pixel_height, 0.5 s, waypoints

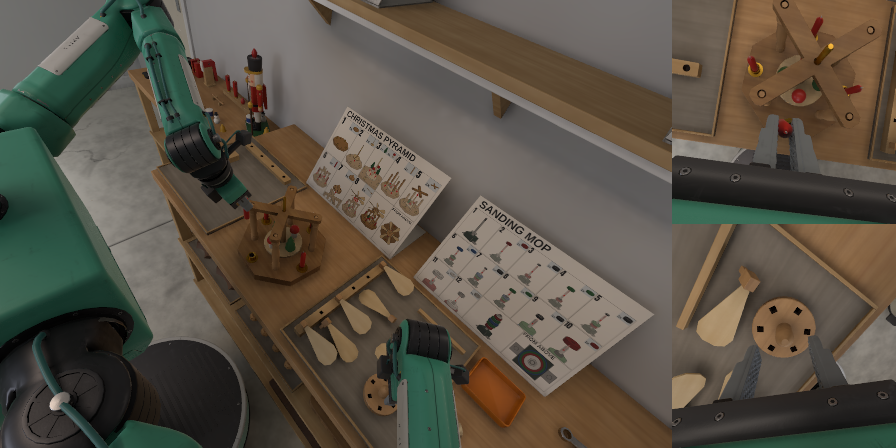R 213 689 177, 2 100 -4, -6 -4 -100, 50. L -139 551 527, 31 91 29, 67 1 -75, 13. Base. Camera 773, 11 74 66, 99 -14 0

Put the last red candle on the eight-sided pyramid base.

R388384084 L248233136500500500488 B500500500
